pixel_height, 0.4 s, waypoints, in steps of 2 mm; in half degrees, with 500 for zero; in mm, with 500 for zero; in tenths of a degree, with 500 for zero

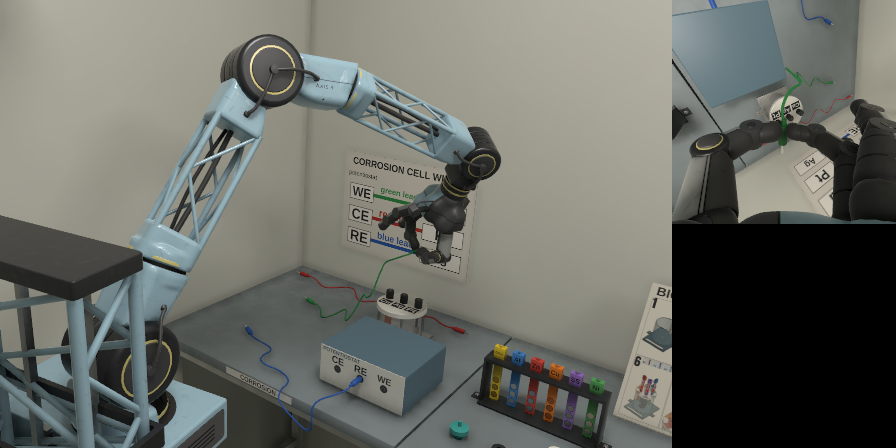R 206 502 1348, -30 89 34, -49 -45 75, 3, tips 0 -14 157, 30 95 176, 0 12 160, -30 95 176. Base. Camera 1597, 2 31 95, 100 -5 0

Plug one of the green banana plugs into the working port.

R385298518517480515497t500518488i500500500m500472479r500500500 B500500500
